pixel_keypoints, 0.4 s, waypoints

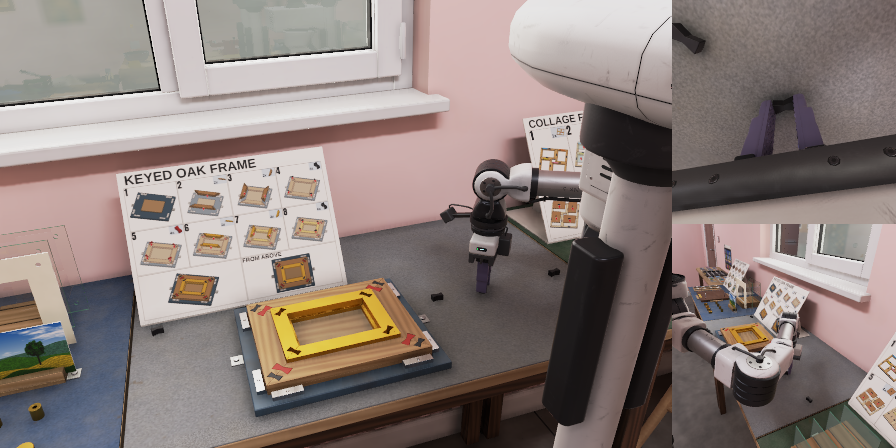R 300 119 1079, 5 90 44, 41 -42 81, 21. Base. Camera 613, -5 -90 -44

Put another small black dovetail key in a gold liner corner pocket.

R650493489644575497646568482 B500500500
